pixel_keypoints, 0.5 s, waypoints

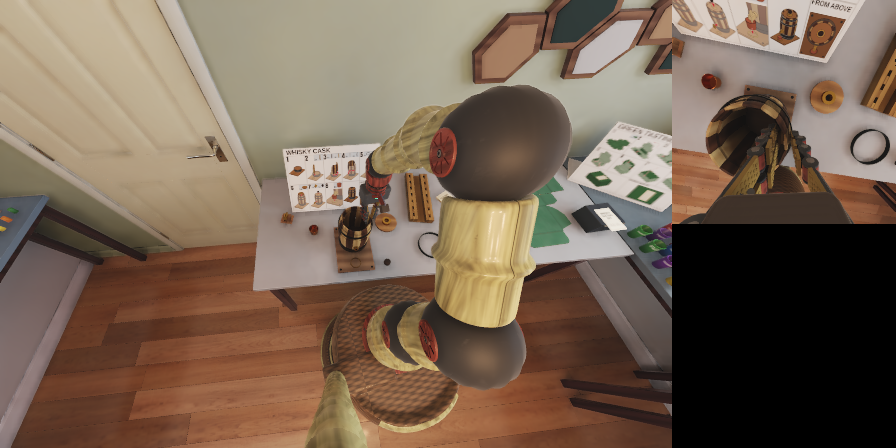R 127 -31 866, 0 50 87, 95 -27 15, 20. Base. Camera 942, 0 -50 -87

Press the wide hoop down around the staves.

R535465520528492519534489517 B500500500
